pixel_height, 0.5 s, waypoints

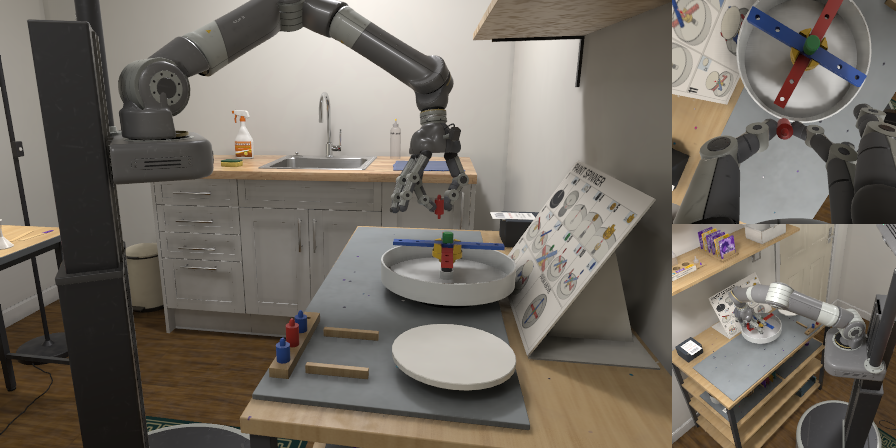R 229 242 1115, 5 97 -25, -97 -1 -24, 14, tips 0 -19 175, 30 99 175, 0 18 177, -30 95 176. Base. Camera 416, 0 25 97, 100 2 0

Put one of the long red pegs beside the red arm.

R439204164501501499486t500520491i500500500m500469484r500500500 B500500500
